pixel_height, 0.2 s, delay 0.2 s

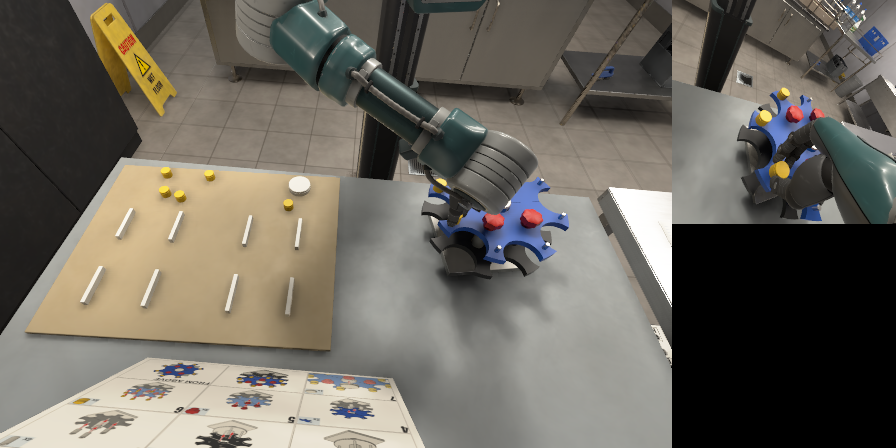R 227 453 356, 1 100 -1, 55 0 83, 13, tips 15 32 124, 23 59 125, 6 61 125, -10 43 56, -22 42 51. Base. Camera 611, 3 81 59, 100 -4 0

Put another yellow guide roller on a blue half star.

R453217148500500500487t502513497i499492498m500494497r500500500l500500500 B500500500
